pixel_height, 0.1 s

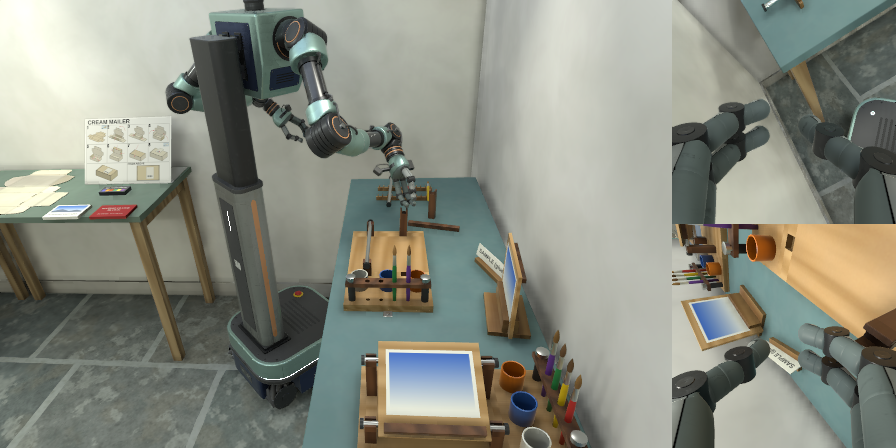R 191 601 1231, 22 60 -77, -18 80 58, 21, tips 0 -20 145, 12 19 147, -12 19 147. L -178 575 1839, 70 70 -17, -53 34 -78, 22, tips 0 20 146, 12 -19 147, -12 -19 146. Base. Camera 767, -3 48 88, 100 6 0

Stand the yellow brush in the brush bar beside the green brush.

R413190165522517476499t500500500i500499500m500500500 L301135192500500500499t500500500i500500500m500500500 B500500500
